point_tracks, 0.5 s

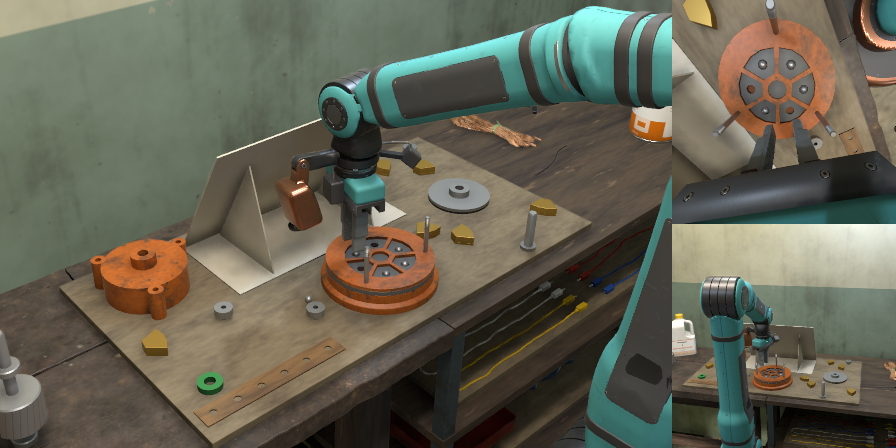R 27 21 1333, 0 84 54, 40 50 -77, 25. Camera 841, 0 -84 -54
0: (354.0, 168.2, 1.268)
1: (346.7, 229.5, 1.351)
2: (359.1, 244.5, 1.316)

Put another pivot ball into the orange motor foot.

0: (331.6, 171.9, 1.264)
1: (320.1, 235.3, 1.341)
2: (342.3, 246.3, 1.316)
